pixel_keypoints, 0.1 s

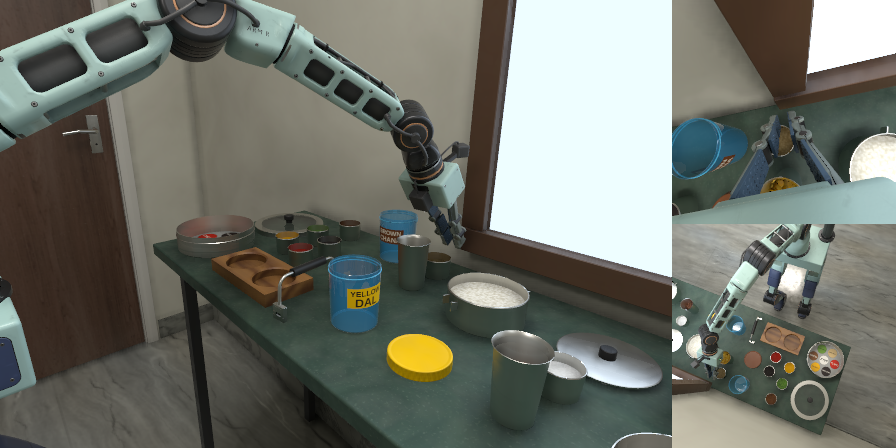R 238 25 853, 42 66 62, 68 22 -70, 16. Camera 375, 0 -95 -31

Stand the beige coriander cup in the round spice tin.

R604453485608513491624518495
